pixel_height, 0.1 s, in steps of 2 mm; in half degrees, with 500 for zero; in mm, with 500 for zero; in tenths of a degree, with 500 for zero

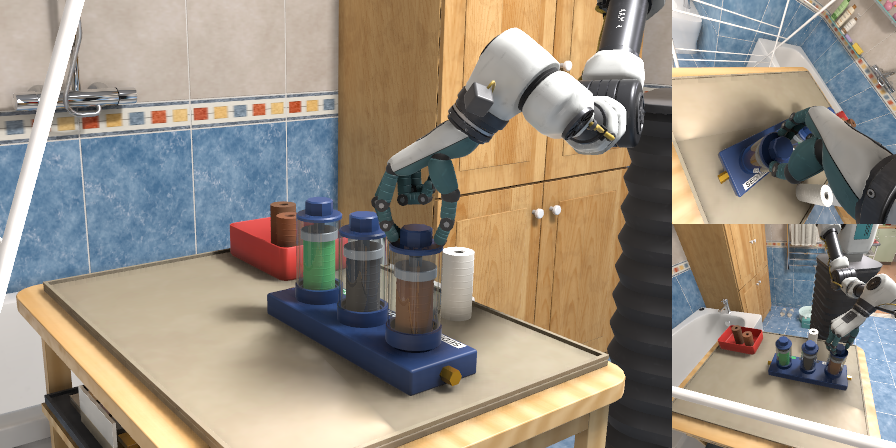R 99 253 935, 0 100 -1, -93 1 37, 42, tips 15 18 125, 24 75 125, 7 75 125, -10 41 66, -22 39 59. Base. Camera 1244, 0 25 97, 100 0 0

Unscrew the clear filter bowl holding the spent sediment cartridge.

R416231495501546500492t500505500i500495500m500495500r500500500l500500499 B500500500
